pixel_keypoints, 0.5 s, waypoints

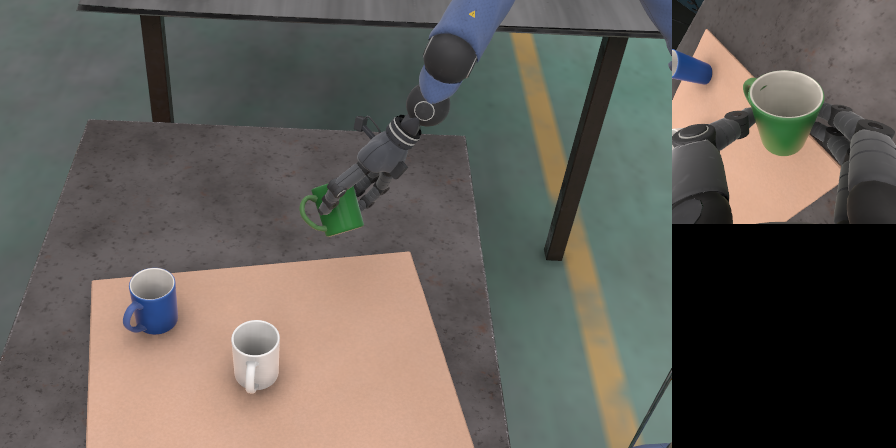R 10 -40 1721, -57 64 50, 56 -14 81, 69, tips 0 -45 176, 15 47 178, -15 47 178. Camera 1271, 4 -73 -68

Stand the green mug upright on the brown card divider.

R529482466471542459479514457t500531492i500476496m500473495
